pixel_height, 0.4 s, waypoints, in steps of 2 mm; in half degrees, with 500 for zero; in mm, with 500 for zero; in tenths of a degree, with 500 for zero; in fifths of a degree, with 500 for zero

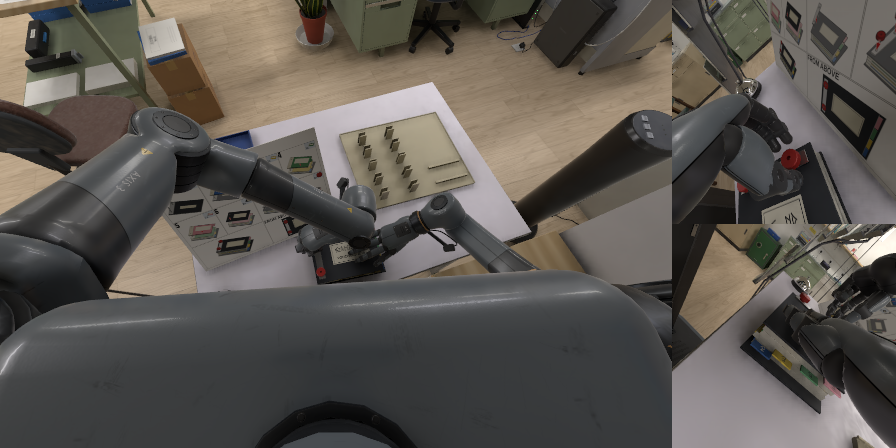R 139 770 228, -23 97 -4, -93 -23 -30, 26, tips 58 103 74, 33 141 97, 6 151 104, -22 145 97. L -55 708 231, 0 100 -1, 94 1 33, 34, tips 17 -22 124, 26 -72 124, 6 -72 125, -13 -41 66. Base. Head -4 68. Camera 1500, 0 93 38, 100 0 0

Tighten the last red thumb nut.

R384247382501499494492t500500500i500501500m497484514r500500500 L311241413500500500517t500512500i501489500m500489500r500500500 B500500500
